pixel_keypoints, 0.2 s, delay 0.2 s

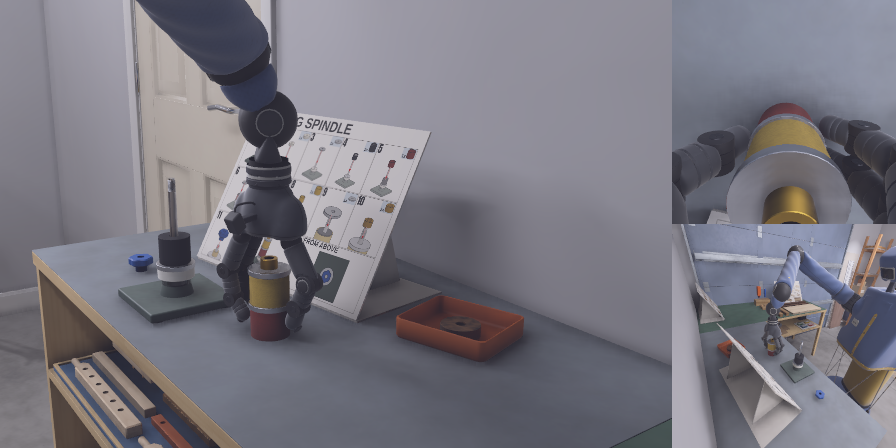R -90 119 1070, -1 97 26, -82 -16 55, 56, tips 0 -40 177, 15 39 178, -15 39 178. Base. Camera 425, 1 -97 -26

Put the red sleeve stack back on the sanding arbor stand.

R433501500449632506420620494t500517496i500486497m500487498 B500500500
